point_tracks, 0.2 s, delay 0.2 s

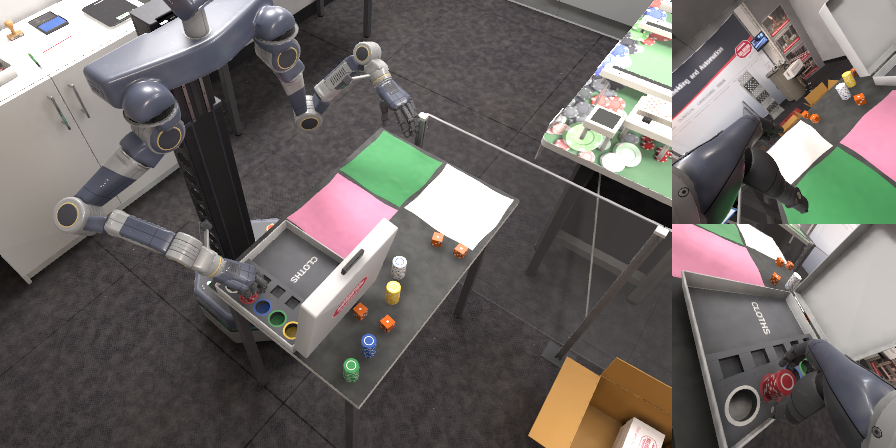R -244 174 1401, 2 60 80, 100 0 -2, 54, tips 15 13 124, 23 82 126, 6 82 125, -10 40 65, -21 40 59. L 183 -292 1569, 21 79 58, -52 -41 74, 96, tips 15 12 123, 21 -106 124, 4 -106 125, -13 -107 122, -28 -104 102. Base. Camera 1284, -2 -60 -80
0: (237.7, 263.2, 1.305)
1: (231.7, 287.0, 1.402)
2: (258.8, 287.0, 1.400)
3: (0.015, 0.013, 0.124)
4: (0.023, 0.082, 0.126)
5: (0.006, 0.082, 0.125)
6: (-0.010, 0.040, 0.065)
7: (-0.021, 0.040, 0.059)
10: (389.5, 90.0, 1.499)
11: (383.9, 121.8, 1.612)
12: (407.3, 132.3, 1.526)
13: (0.015, 0.012, 0.123)
14: (0.021, -0.106, 0.124)
15: (0.004, -0.106, 0.125)
16: (-0.013, -0.107, 0.122)
17: (-0.028, -0.104, 0.102)
base: (0.000, 0.000, 0.000)

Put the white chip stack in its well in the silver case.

0: (239.0, 250.7, 1.270)
1: (232.8, 275.7, 1.367)
2: (260.6, 276.3, 1.364)
3: (0.015, 0.012, 0.124)
6: (-0.010, 0.040, 0.066)
10: (389.4, 89.9, 1.499)
11: (383.9, 121.8, 1.612)
12: (407.2, 132.3, 1.525)
